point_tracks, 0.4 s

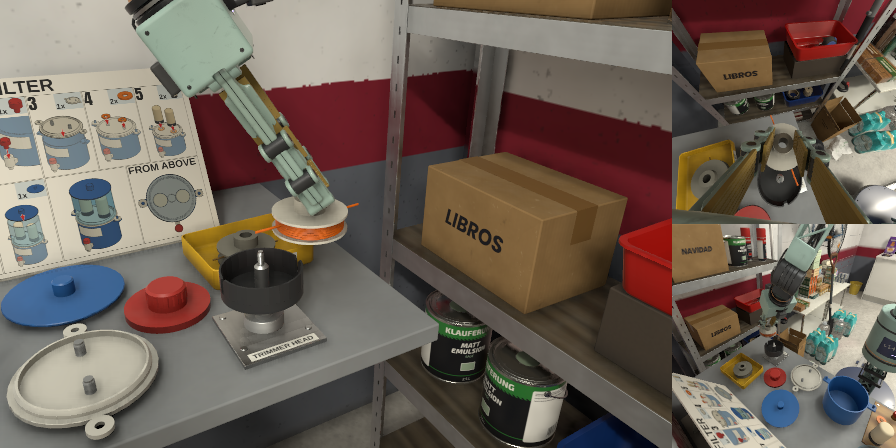R -31 -47 644, 53 73 43, 14 43 -89, 37. Camera 423, 1 -91 -42
0: (247.5, 99.2, 0.592)
1: (306.3, 174.7, 0.669)
2: (311.1, 192.1, 0.618)

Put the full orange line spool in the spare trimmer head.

0: (193.2, 119.2, 0.595)
1: (260.6, 195.9, 0.660)
2: (257.2, 210.9, 0.619)
